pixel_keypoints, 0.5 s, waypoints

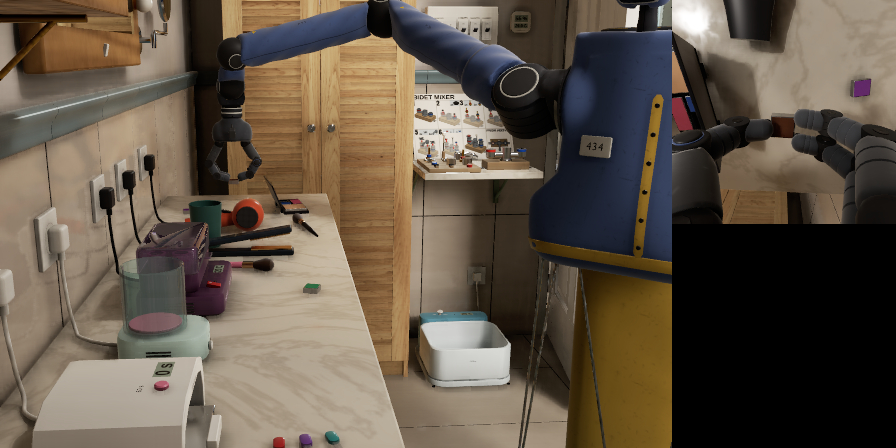R -292 -125 2057, 0 98 22, -100 1 -8, 20, tips 0 -23 159, 15 20 160, -15 20 160. Base. Camera 441, 0 -97 -23

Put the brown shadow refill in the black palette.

R411353507415416509408417503t500505498i500495498m500496499 B500500500
